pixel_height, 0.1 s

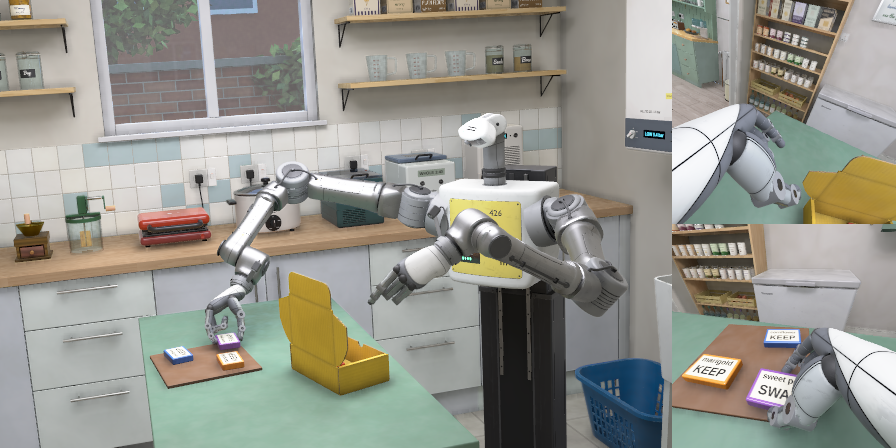R -330 678 2059, 15 82 -55, -97 2 -24, 32, tips 13 16 134, 16 81 135, 7 47 77, -11 44 68. L 70 467 1644, -63 67 40, 54 0 84, 38, tips 12 -13 134, 16 -89 136, 7 -47 80, -11 -43 72. Base. Camera 713, -1 19 98, 100 6 0

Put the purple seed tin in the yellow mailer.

R227328058500499500485t501521497i502479496m500500497r500500498 L382293247500500500499t500499500i500500500m500500500r500500500
